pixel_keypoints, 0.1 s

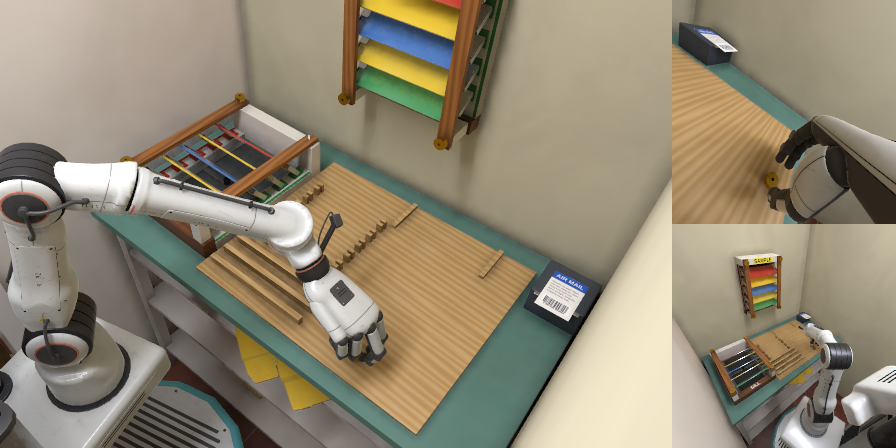R 37 240 1120, 2 72 69, 76 43 -48, 43, tips 21 34 176, 34 98 178, 9 98 178, -14 57 94, -30 55 84. Base. Camera 1034, 2 -70 -72

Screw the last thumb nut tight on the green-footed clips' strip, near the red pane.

R517621503506665501528687504t500500500r500500500l500500500 B500500500
